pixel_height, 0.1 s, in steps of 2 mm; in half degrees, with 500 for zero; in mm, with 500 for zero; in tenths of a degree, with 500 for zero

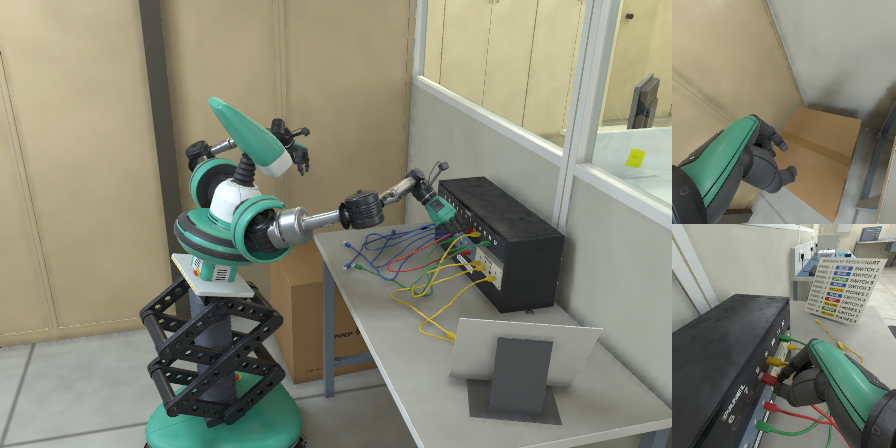R 401 827 1802, 62 77 15, 24 -1 -97, 0, tips 15 38 125, 16 55 127, 7 44 73, -10 40 65, -21 39 58. L -122 814 2322, 21 98 -8, -36 0 -93, 14, tips 15 -27 124, 15 -68 126, 6 -43 74, -10 -40 66, -21 -39 59. Base. Camera 1776, 0 41 91, 100 0 0

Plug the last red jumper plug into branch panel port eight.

R462228475500500500500t501511497i502489496m500500499r500500499l500501499 L303170481500500500501t500500500i500500500m500500500r500500500l500500500 B500500500
